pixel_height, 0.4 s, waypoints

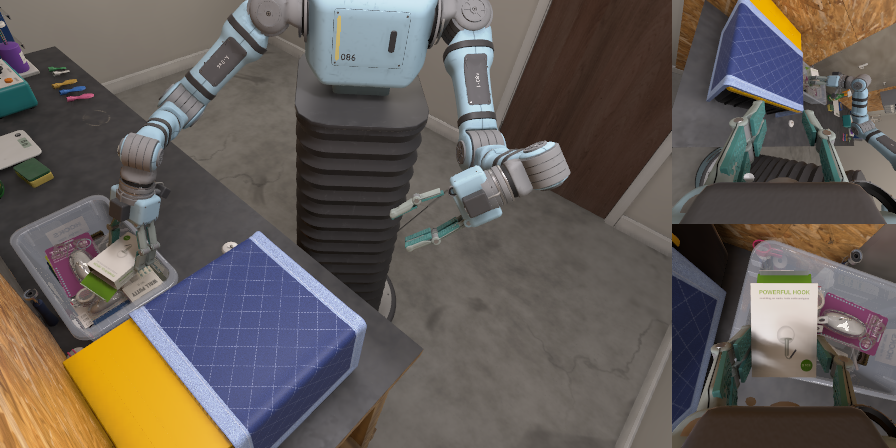R -392 718 571, -27 92 -28, -87 -10 49, 74. L 157 526 497, -83 55 -9, -53 -72 46, 48. Camera 902, 5 73 68, 100 -6 0

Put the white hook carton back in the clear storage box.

R129257167495516490496
